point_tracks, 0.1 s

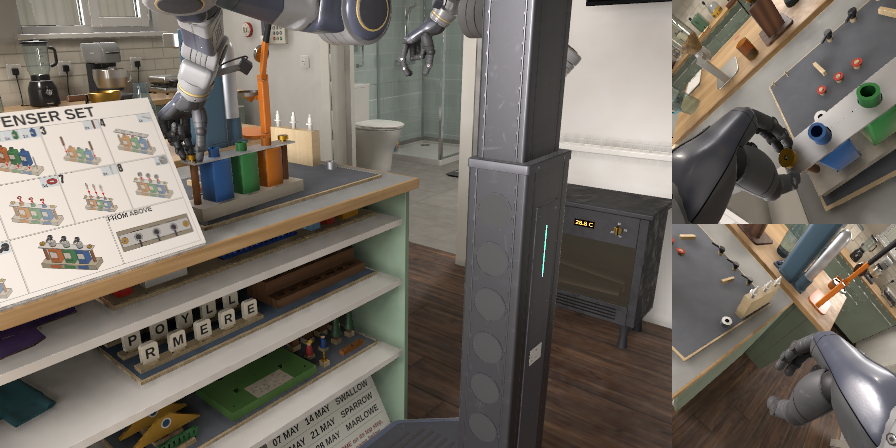R 221 -417 1546, 3 95 31, -87 -13 48, 34, tips 15 22 124, 24 72 126, 6 71 125, -10 40 66, -21 39 59. L -291 -143 1157, 4 95 31, 69 20 -69, 32, tips 15 -24 125, 24 -70 126, 6 -71 126, -10 -41 62, -22 -40 56. Base. Camera 1247, -3 -95 -32
0: (416.8, 23.3, 1.508)
1: (425.6, 69.9, 1.533)
2: (407.0, 69.9, 1.559)
3: (0.015, 0.022, 0.124)
4: (0.024, 0.072, 0.126)
5: (0.006, 0.071, 0.125)
6: (-0.010, 0.040, 0.066)
7: (-0.021, 0.039, 0.059)
10: (184.9, 92.6, 1.119)
11: (198.8, 154.1, 1.138)
12: (185.5, 151.3, 1.175)
13: (0.015, -0.024, 0.125)
14: (0.024, -0.070, 0.126)
15: (0.006, -0.071, 0.126)
16: (-0.010, -0.041, 0.062)
17: (-0.022, -0.040, 0.056)
base: (0.000, 0.000, 0.000)

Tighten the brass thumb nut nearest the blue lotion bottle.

0: (416.9, 23.2, 1.508)
1: (425.7, 69.9, 1.532)
2: (406.9, 69.9, 1.558)
7: (-0.021, 0.039, 0.058)
10: (184.5, 91.7, 1.119)
11: (201.8, 152.4, 1.146)
12: (181.5, 151.3, 1.167)
13: (0.015, -0.023, 0.125)
14: (0.024, -0.070, 0.125)
15: (0.006, -0.070, 0.126)
16: (-0.010, -0.040, 0.065)
17: (-0.022, -0.040, 0.058)
